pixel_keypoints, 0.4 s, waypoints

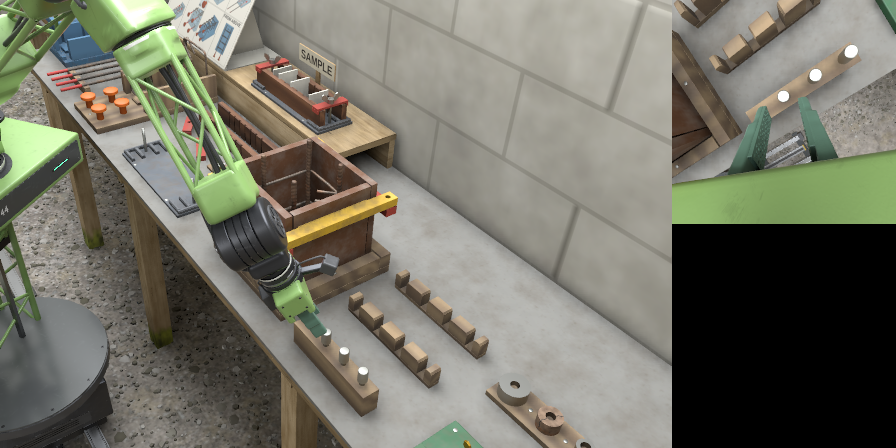R -32 170 1161, 40 64 66, 28 60 -75, 36. Base. Camera 950, 5 -79 -61

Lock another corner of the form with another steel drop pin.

R463611529487652526496686527 B500500500
